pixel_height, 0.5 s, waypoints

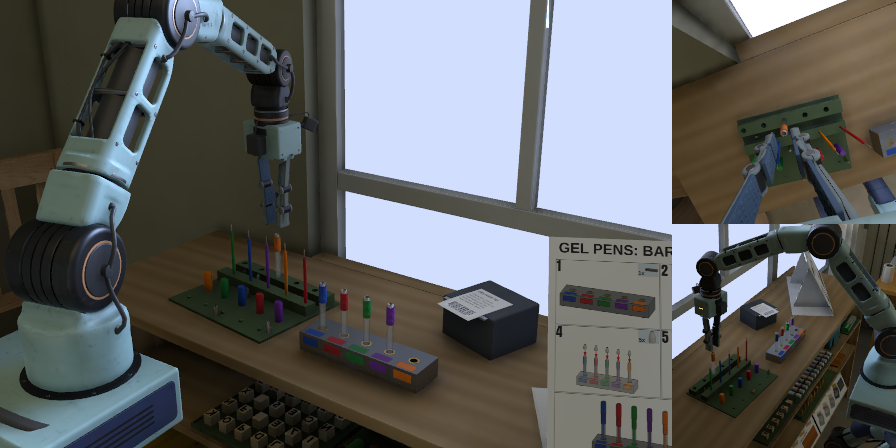R -120 489 1397, 1 100 1, 74 0 -67, 23. Camera 644, 0 34 94, 100 1 0

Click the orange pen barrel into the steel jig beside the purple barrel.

R276240101500500500500
